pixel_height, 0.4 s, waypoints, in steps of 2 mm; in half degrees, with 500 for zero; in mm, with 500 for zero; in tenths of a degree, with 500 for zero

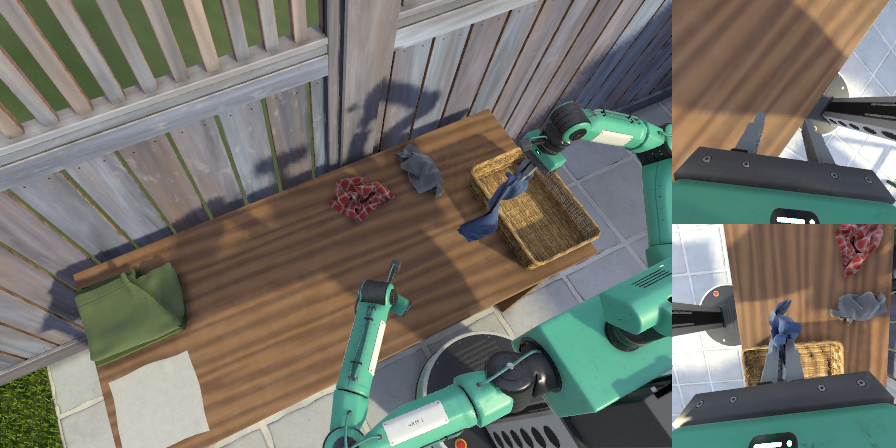R 512 1098 675, -23 97 -11, -50 -2 86, 5. L 192 1343 390, 38 91 18, 78 -21 -58, 50. Base. Camera 2326, 1 90 43, 100 -1 0

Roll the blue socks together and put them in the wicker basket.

R521173616500500500499 L397301491 B500500500
